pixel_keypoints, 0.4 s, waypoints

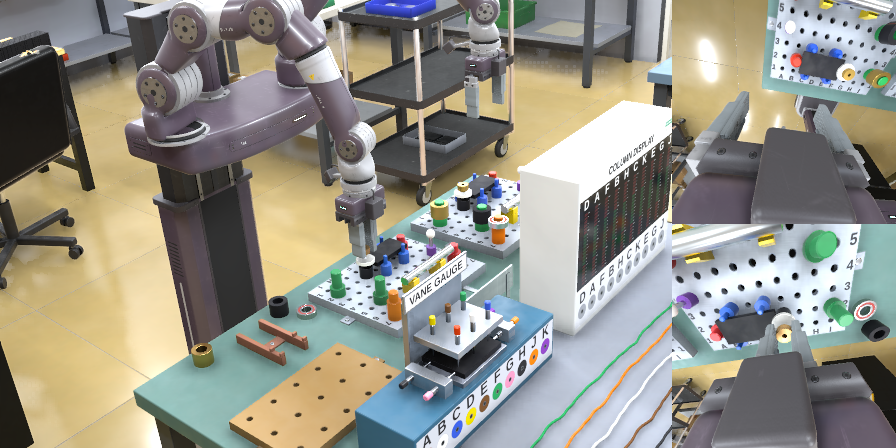R 56 46 1671, 9 89 45, -67 39 -63, 22. L 345 -273 1946, 9 89 46, -67 39 -63, 94. Base. Camera 892, -10 -89 -46

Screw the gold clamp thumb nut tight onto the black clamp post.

R522456502533532501521543503 L647246500634333500661311500 B500500500
